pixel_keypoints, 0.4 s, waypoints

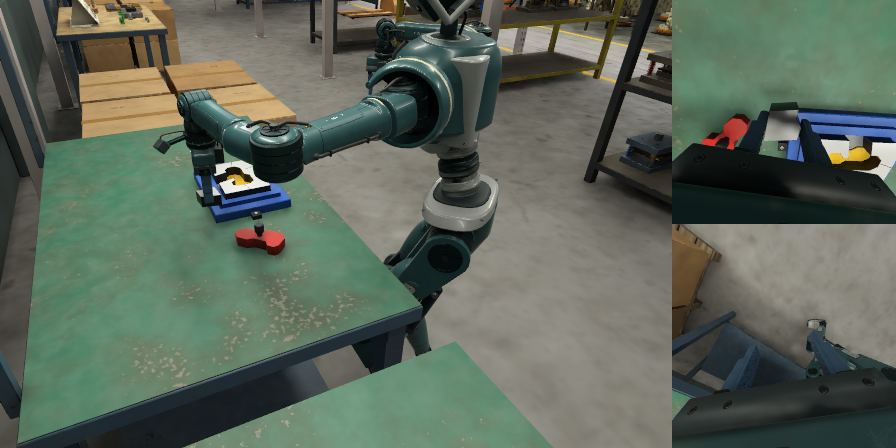R 162 -465 1653, -1 84 54, 97 15 -21, 70. L -300 -74 1098, -3 84 54, -29 -52 80, 43. Base. Camera 632, 1 -84 -54

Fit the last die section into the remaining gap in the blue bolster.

R547250500 L374360560384422552373435561 B500500500
